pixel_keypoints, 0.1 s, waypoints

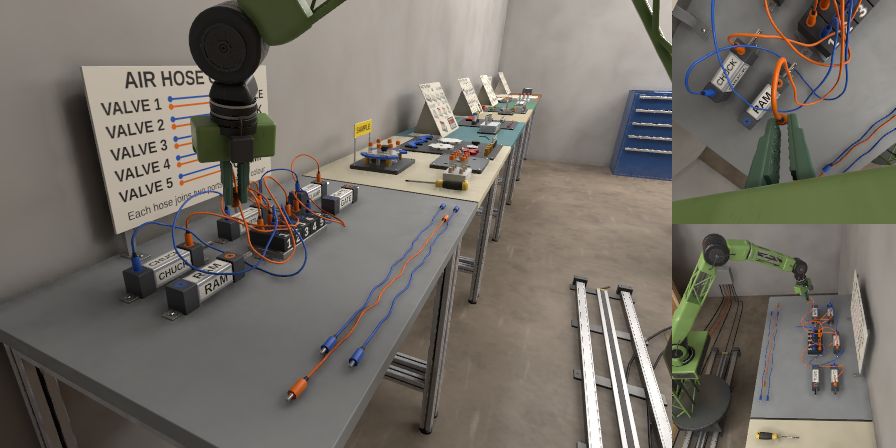R -161 -33 644, -12 83 55, 88 -16 44, 11. Base. Camera 371, 1 -93 -37

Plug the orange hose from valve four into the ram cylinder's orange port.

R401434567389511590400508583 B500500500
